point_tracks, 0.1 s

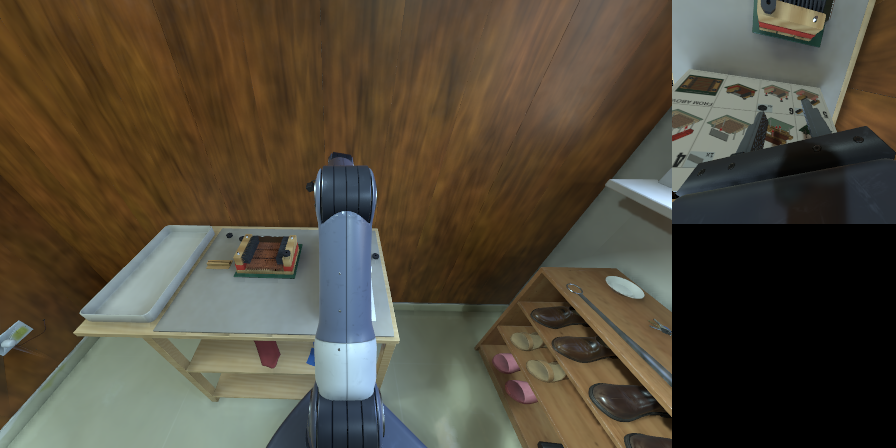R -22 -22 838, -16 71 69, -40 -68 61, 51. Base. Camera 1566, 0 -79 -61
0: (334.0, 191.3, 0.755)
1: (332.8, 223.6, 0.816)
2: (325.5, 211.0, 0.859)
base: (0.000, 0.000, 0.000)

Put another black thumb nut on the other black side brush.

0: (348.9, 182.9, 0.743)
1: (344.8, 216.5, 0.802)
2: (338.1, 203.7, 0.847)
